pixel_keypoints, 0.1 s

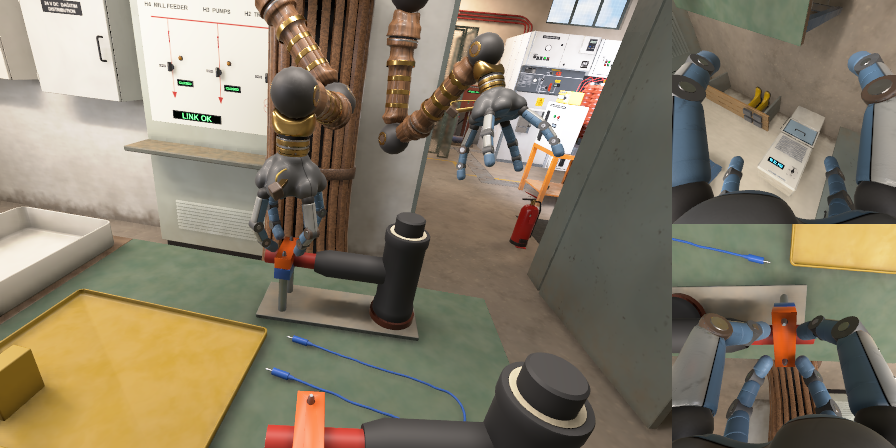R -96 32 691, -10 90 43, -62 -39 68, 54, tips 0 -38 178, 35 1 178, 1 36 178, -36 -1 178. L 411 -148 820, 15 99 -5, -72 14 68, 195, tips 0 110 179, 110 0 179, 0 -110 179, -110 0 179. Camera 497, 10 -90 -43

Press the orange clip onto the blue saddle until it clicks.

R455438500463534497442510503t500498500i504500500m499503500r497501501 L659336500
